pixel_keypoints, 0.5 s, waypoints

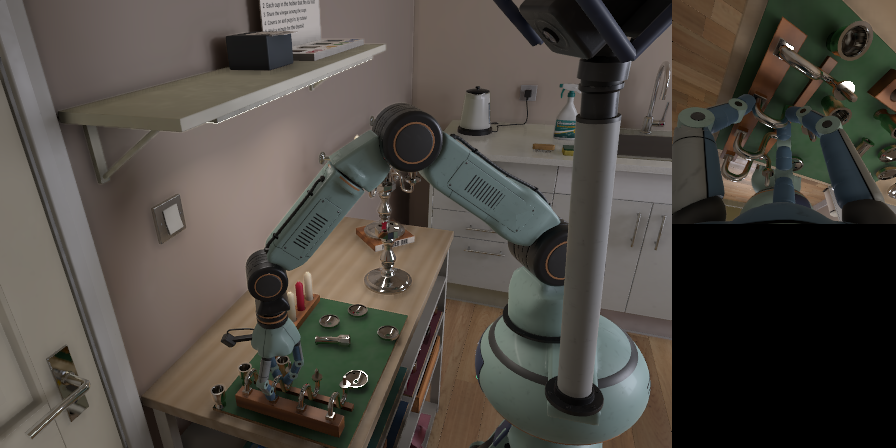R -113 316 992, 5 89 45, 38 -44 82, 28, tips 0 -44 146, 10 5 148, -9 5 148. Base. Camera 775, -4 -90 -43

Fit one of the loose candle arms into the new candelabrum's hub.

R437650494440728500448712488t500513497i490494494m511495494 B500500500
